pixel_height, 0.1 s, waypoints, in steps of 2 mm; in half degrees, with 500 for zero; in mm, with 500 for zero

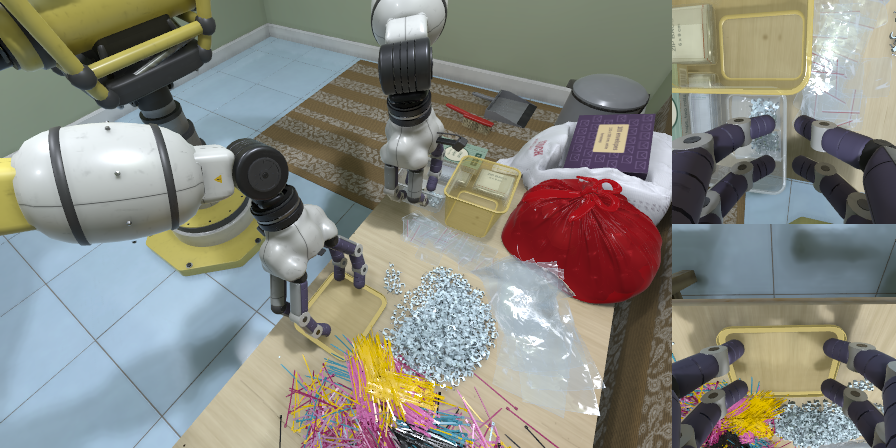R -58 643 328, 28 94 -19, 58 -1 81, 100, tips 29 -63 235, 29 63 235, -29 63 235, -29 -63 235. L 164 604 610, 18 98 9, -52 17 -84, 23, tips 29 25 234, 29 -24 235, -29 -24 235, -29 24 235. Camera 1080, -6 77 64, 100 7 0

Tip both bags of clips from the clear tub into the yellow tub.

R327296217500501500501t500499499i500501500m500500500r500500500 L415189235500499501490t500495500i500505500m500505500r500495500
